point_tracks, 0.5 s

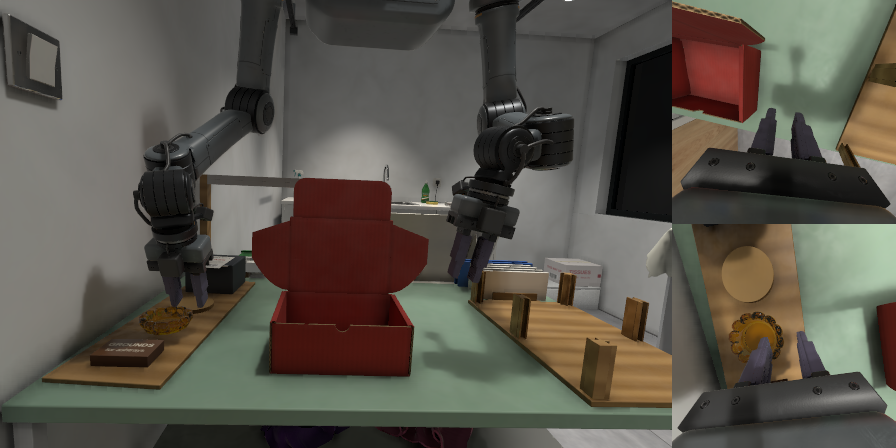R -271 136 646, -3 89 46, 100 4 -1, 36. L 217 80 591, -23 96 17, 97 23 3, 24. Base. Camera 1100, 4 -99 -12
0: (176.8, 240.1, 0.591)
1: (172.9, 295.8, 0.646)
2: (203.4, 297.1, 0.645)
10: (485.2, 201.7, 0.570)
11: (476.1, 273.4, 0.591)
12: (450.8, 267.5, 0.590)
base: (0.000, 0.000, 0.000)

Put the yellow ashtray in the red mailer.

0: (174.6, 242.1, 0.593)
1: (170.6, 297.5, 0.648)
2: (201.0, 298.8, 0.647)
10: (488.8, 201.1, 0.570)
11: (478.7, 273.2, 0.589)
12: (453.5, 266.7, 0.588)
